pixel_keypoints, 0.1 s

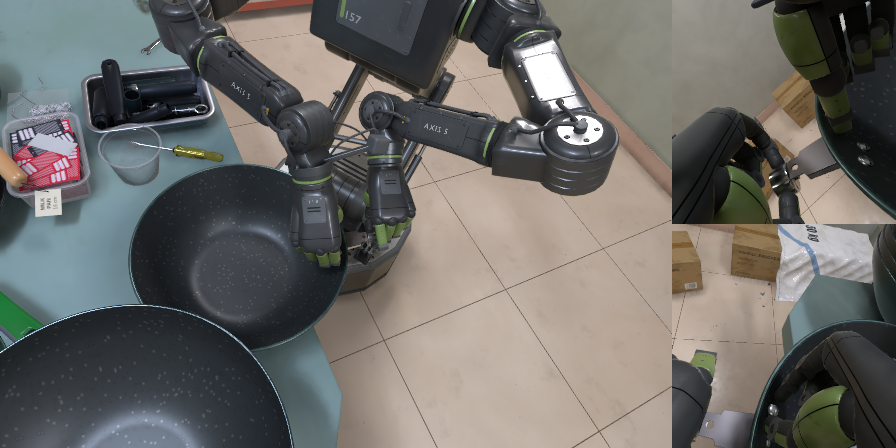R 0 45 745, 16 45 88, -2 89 -46, 5, tips 14 33 125, 15 61 125, 7 44 74, -10 40 66, -21 39 59. L 65 31 789, -11 74 67, -21 -67 71, 12, tips 17 -28 107, 17 -65 109, 6 -44 63, -10 -43 57, -22 -42 51. Camera 750, 16 -53 -83

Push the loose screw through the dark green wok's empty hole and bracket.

R486487501499529500499545503t501506500i501495500m500500499r500501500l500500500 L547445500534518494537530505t500498499i501506497m500500500r500500499l500500500
